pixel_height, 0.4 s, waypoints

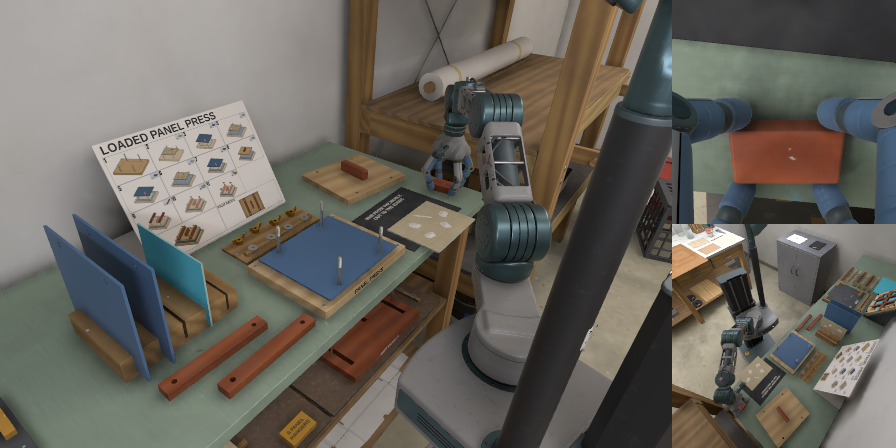R 345 643 1245, 0 100 0, -23 0 97, 71, tips 0 -45 158, 46 0 158, 0 46 158, -46 0 158. Base. Camera 666, 1 54 84, 100 -2 0

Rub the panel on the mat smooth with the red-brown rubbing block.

R445183021500500500477t500522492i468500488m500467487r534500486 B500500500
